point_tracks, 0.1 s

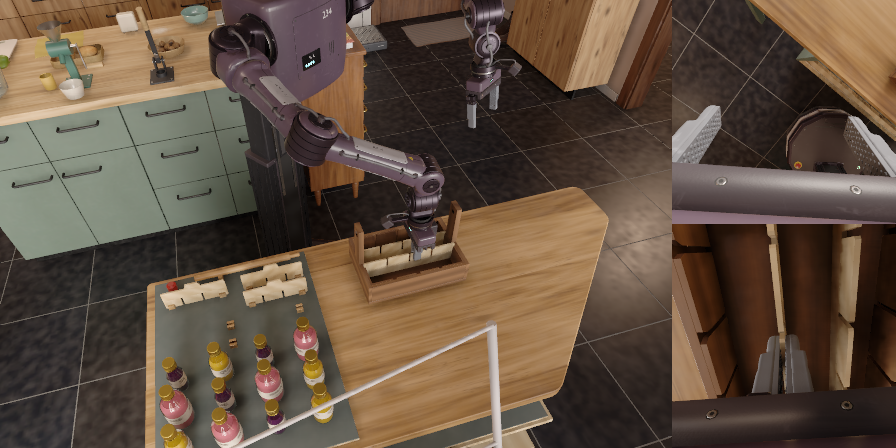R 217 82 1308, 5 70 71, -26 -68 69, 3. L 425 -318 1392, 17 77 62, -66 55 -50, 110. Base. Camera 1070, -5 -70 -71
0: (418.4, 222.0, 1.223)
1: (416.6, 256.1, 1.300)
2: (413.5, 250.0, 1.316)
10: (482.7, 73.1, 1.318)
11: (470.2, 123.0, 1.360)
12: (493.2, 103.3, 1.425)
base: (0.000, 0.000, 0.000)

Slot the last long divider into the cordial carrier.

0: (418.0, 224.2, 1.229)
1: (416.0, 257.7, 1.307)
2: (413.3, 252.3, 1.321)
10: (482.5, 73.1, 1.318)
11: (470.1, 123.1, 1.360)
12: (493.1, 103.3, 1.425)
